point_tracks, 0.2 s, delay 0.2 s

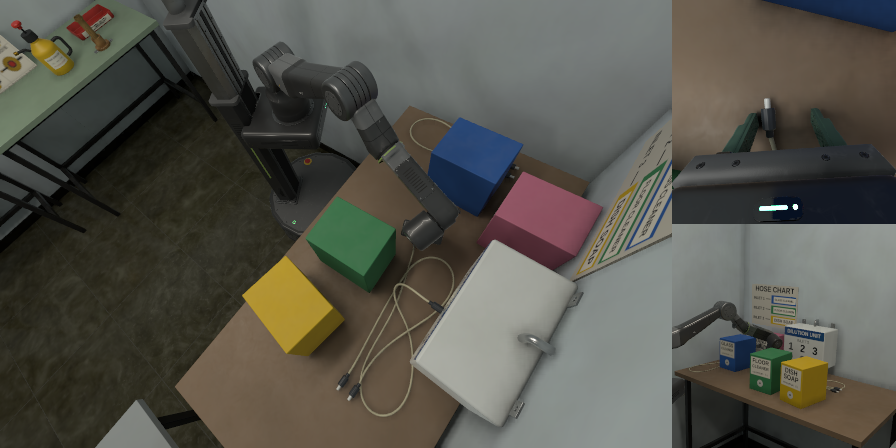R 272 26 975, 28 3 96, 93 24 -28, 69. Base. Camera 946, -17 -41 -90
0: (421.2, 231.0, 0.860)
1: (407.7, 227.9, 0.988)
2: (436.4, 235.0, 0.963)
base: (0.000, 0.000, 0.000)

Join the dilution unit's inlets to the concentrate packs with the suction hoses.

0: (421.1, 231.5, 0.862)
1: (413.9, 229.9, 0.984)
2: (429.7, 233.8, 0.970)
